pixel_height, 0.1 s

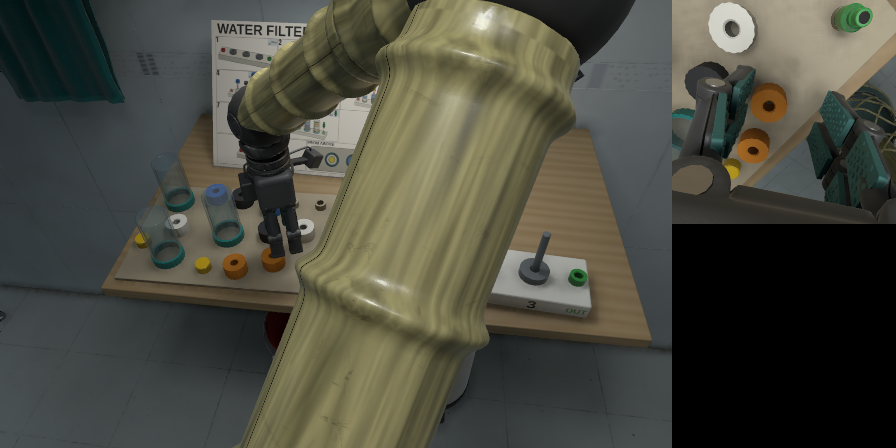R -126 629 598, 0 100 -1, 25 -1 -97, 58. Base. Camera 722, -4 72 70, 100 6 0

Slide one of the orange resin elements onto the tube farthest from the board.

R270238074501504501500 B500500500
